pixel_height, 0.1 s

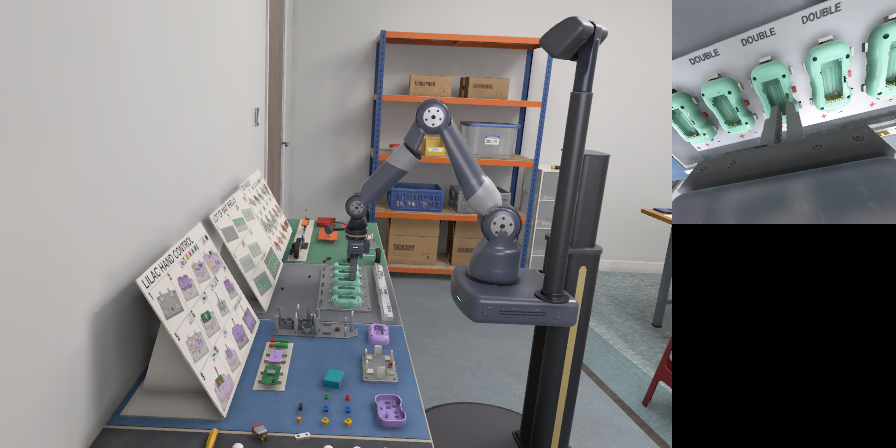R 76 550 1570, -2 100 0, 1 0 100, 10. Base. Camera 582, 1 24 97, 100 -4 0

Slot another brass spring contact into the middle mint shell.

R352274032500500500504 B500500500
